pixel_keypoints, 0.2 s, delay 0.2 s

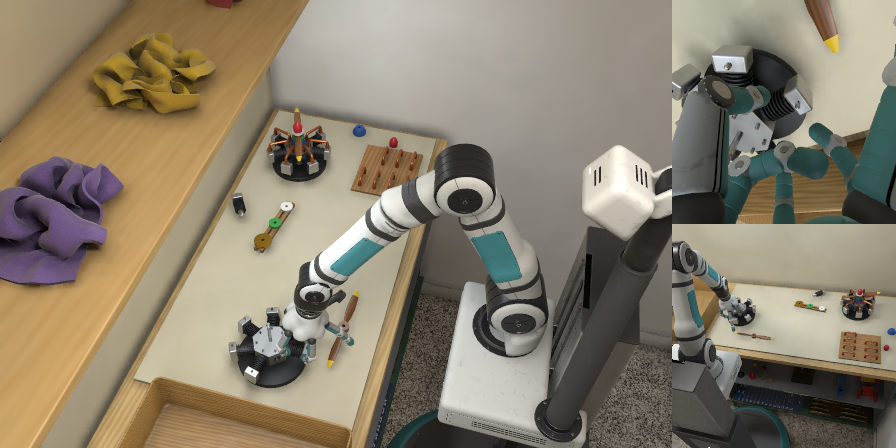R -84 277 1611, -17 63 76, -25 72 -65, 54, tips 0 -34 146, 112 -36 129, 20 28 146, -20 28 147, 20 7 93. Base. Camera 1487, 0 -67 -74

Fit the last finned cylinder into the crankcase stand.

R469618478467639481458682478t500499501i500500500m500500500r500501500l500500500
